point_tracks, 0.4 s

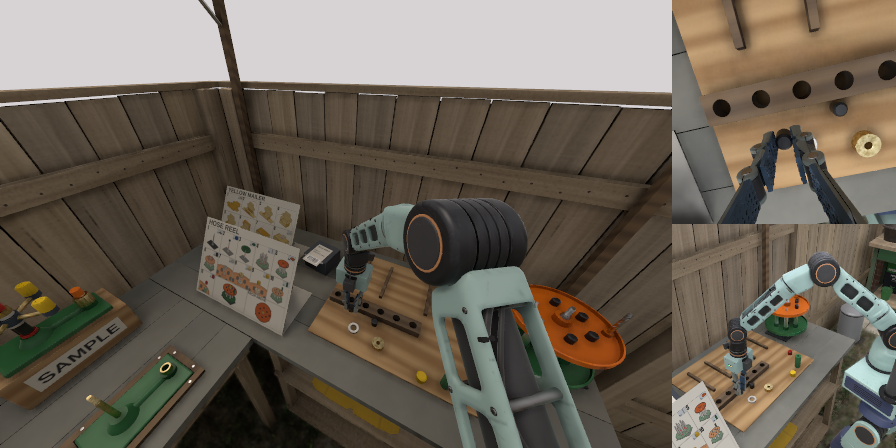R 53 271 750, -1 82 58, 91 25 -33, 20. Base. Camera 727, 0 -82 -57
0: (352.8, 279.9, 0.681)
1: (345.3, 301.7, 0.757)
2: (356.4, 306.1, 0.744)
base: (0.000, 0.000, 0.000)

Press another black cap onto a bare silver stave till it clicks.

0: (385.6, 273.7, 0.652)
1: (377.3, 298.2, 0.725)
2: (383.4, 300.5, 0.718)
